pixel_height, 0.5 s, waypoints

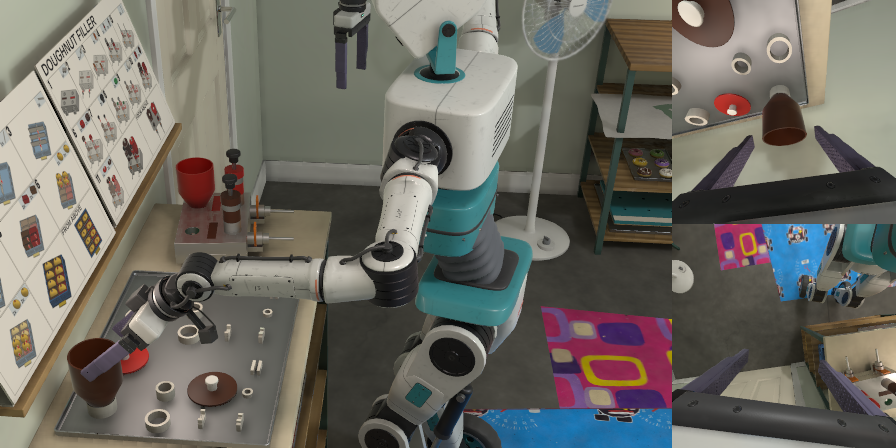R 44 830 2086, 0 100 0, -37 0 -93, 128. L -389 983 1195, -69 71 16, -22 0 -97, 110. Base. Camera 1128, 0 52 85, 100 -1 0

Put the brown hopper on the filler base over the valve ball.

R351073297 L096356126500500500500 B500500500
